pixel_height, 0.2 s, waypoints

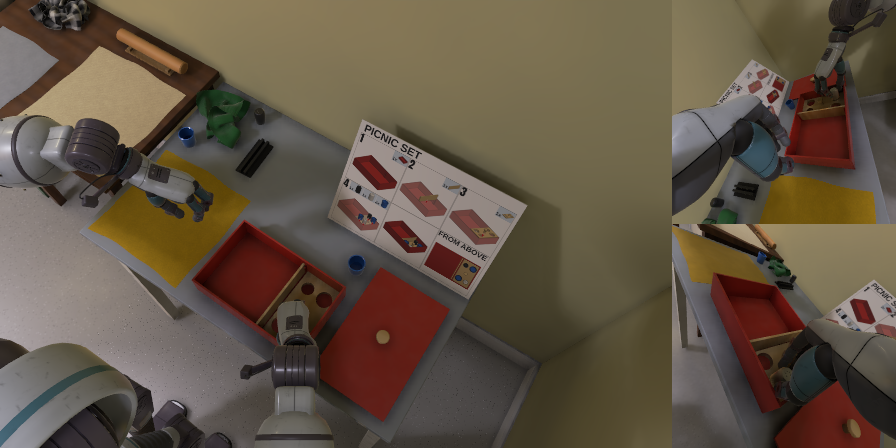R -80 1223 329, 2 100 4, -4 -4 100, 23, tips 21 36 153, 30 80 154, 6 79 154. L -315 1065 557, 9 100 -1, -99 9 6, 20, tips 22 -37 153, 30 -78 154, 6 -78 155. Base. Camera 1287, 1 90 45, 100 -1 0

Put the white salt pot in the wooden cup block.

R294332061500502500485t501508498i500493498m500499500 L187211222500500500501t500500501i500500500m500500500 B500500500
